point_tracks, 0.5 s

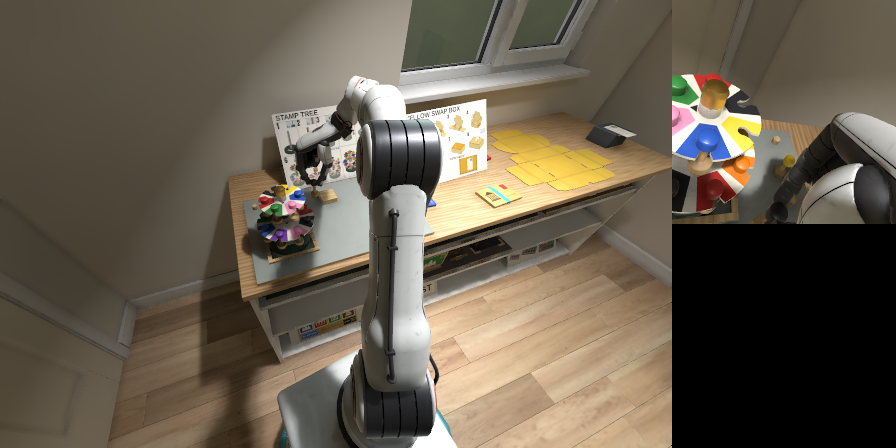R -72 -145 846, -2 76 65, -97 -17 17, 5, tips 22 48 176, 23 87 178, 9 64 89, -14 60 80, -31 60 72. Camera 688, 0 -69 -72
0: (311.6, 143.7, 0.768)
1: (316.8, 179.4, 0.844)
2: (309.3, 178.4, 0.848)
3: (0.022, 0.048, 0.176)
4: (0.023, 0.087, 0.178)
5: (0.009, 0.064, 0.089)
6: (-0.014, 0.060, 0.080)
7: (-0.031, 0.060, 0.072)

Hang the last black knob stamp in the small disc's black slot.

0: (270.8, 136.2, 0.733)
1: (279.6, 173.9, 0.810)
2: (273.4, 173.4, 0.811)
3: (0.024, 0.064, 0.171)
4: (0.025, 0.070, 0.173)
5: (0.009, 0.063, 0.089)
6: (-0.015, 0.060, 0.080)
7: (-0.030, 0.059, 0.072)
